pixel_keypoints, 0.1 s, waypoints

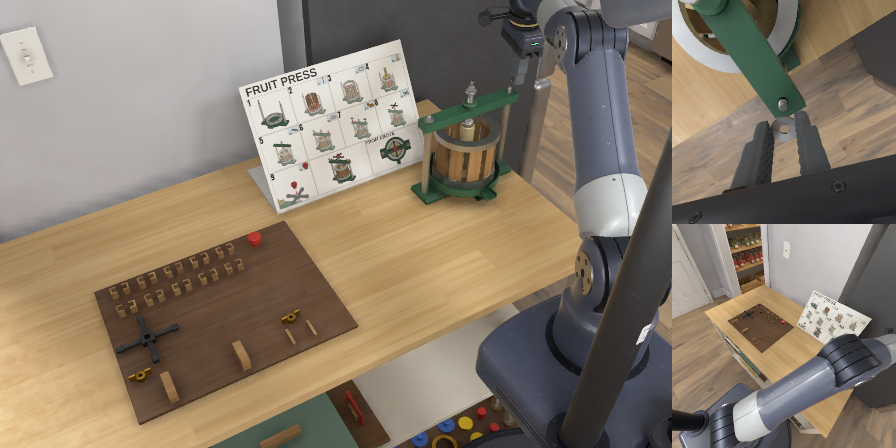R 401 -330 1477, 4 72 69, -22 -67 71, 22. Base. Camera 1041, -4 -73 -68

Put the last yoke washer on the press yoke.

R679214507675294508668282505 B500499500
